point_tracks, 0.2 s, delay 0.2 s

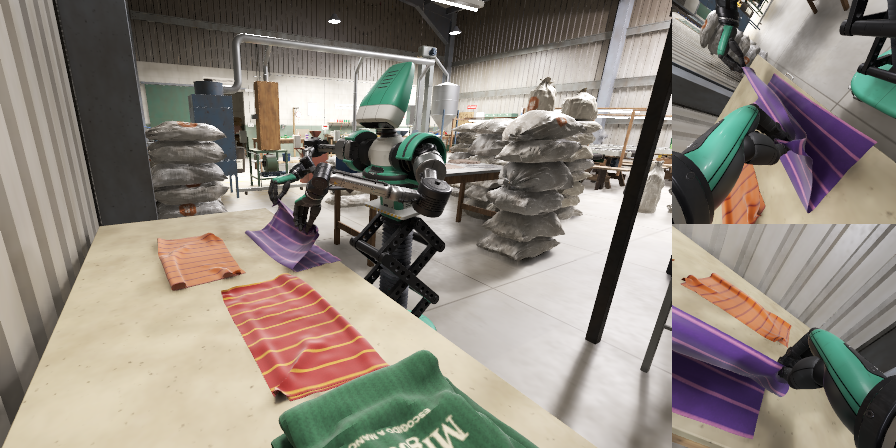R -255 -95 1397, -28 96 5, -80 -20 -56, 0, tips 12 47 123, 22 49 125, 2 47 126, -12 47 122, -28 49 109. L -91 16 1099, -17 95 26, 29 30 -91, 0, tips 10 -48 122, 21 -50 125, 4 -54 127, -12 -47 122, -27 -49 110. Base. Camera 1268, 1 -96 -29
0: (282.5, 173.2, 1.391)
1: (277.1, 201.1, 1.402)
2: (272.8, 200.0, 1.391)
3: (0.012, 0.047, 0.123)
4: (0.022, 0.049, 0.125)
5: (0.002, 0.047, 0.126)
6: (-0.012, 0.047, 0.122)
7: (-0.028, 0.049, 0.109)
10: (313.4, 192.9, 1.068)
11: (308.4, 228.9, 1.090)
12: (307.1, 227.0, 1.108)
13: (0.010, -0.048, 0.122)
14: (0.021, -0.050, 0.125)
15: (0.004, -0.054, 0.127)
16: (-0.012, -0.047, 0.122)
17: (-0.027, -0.049, 0.110)
base: (0.000, 0.000, 0.000)

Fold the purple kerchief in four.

0: (277.1, 162.7, 1.369)
1: (271.6, 191.1, 1.380)
2: (267.2, 189.9, 1.369)
3: (0.020, 0.080, 0.103)
4: (0.018, 0.027, 0.114)
5: (0.005, 0.036, 0.119)
6: (-0.012, 0.048, 0.122)
7: (-0.027, 0.049, 0.109)
10: (307.7, 181.7, 1.050)
11: (302.3, 218.5, 1.071)
12: (300.9, 216.7, 1.089)
13: (0.021, -0.080, 0.103)
14: (0.018, -0.029, 0.114)
15: (0.005, -0.040, 0.119)
